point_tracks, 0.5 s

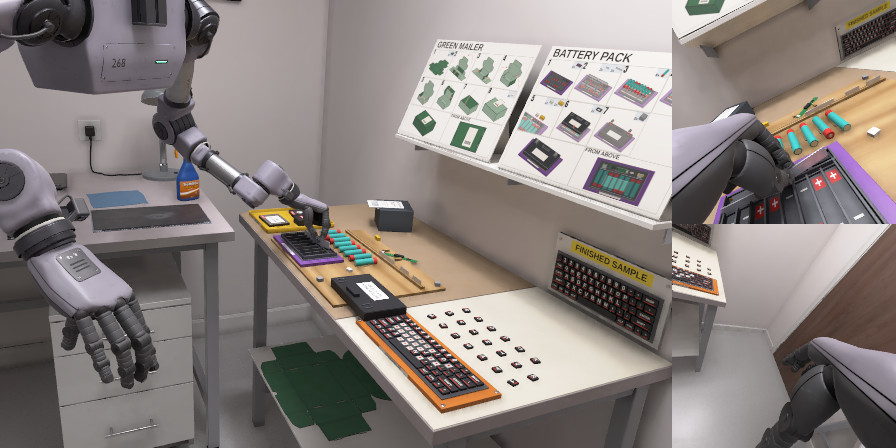R -275 155 676, -6 95 32, 92 17 -35, 96, tips 15 -12 123, 26 105 124, 5 106 125, -16 106 122, -40 102 103. L -45 38 1585, 16 97 20, -89 23 -40, 0, tips 15 -41 124, 21 -51 126, 5 -51 125, -12 -42 56, -28 -39 51. Base. Camera 593, 6 -95 -32
0: (97.8, 259.6, 0.638)
1: (68.4, 340.4, 0.696)
2: (144.2, 364.9, 0.656)
3: (0.015, -0.012, 0.123)
4: (0.026, 0.105, 0.124)
5: (0.005, 0.106, 0.125)
6: (-0.016, 0.106, 0.122)
7: (-0.040, 0.102, 0.103)
10: (311.5, 194.9, 1.561)
11: (315.7, 237.5, 1.581)
12: (322.0, 235.7, 1.589)
13: (0.015, -0.041, 0.124)
14: (0.021, -0.051, 0.126)
15: (0.005, -0.051, 0.125)
16: (-0.012, -0.042, 0.056)
17: (-0.028, -0.039, 0.051)
base: (0.000, 0.000, 0.000)

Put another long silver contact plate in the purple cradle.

0: (97.6, 259.6, 0.637)
1: (68.2, 340.5, 0.695)
2: (144.0, 365.0, 0.655)
10: (313.6, 197.8, 1.551)
11: (315.7, 239.6, 1.583)
12: (322.1, 237.9, 1.591)
13: (0.019, -0.065, 0.112)
14: (0.020, -0.036, 0.119)
15: (0.005, -0.040, 0.118)
16: (-0.011, -0.041, 0.057)
17: (-0.027, -0.039, 0.052)
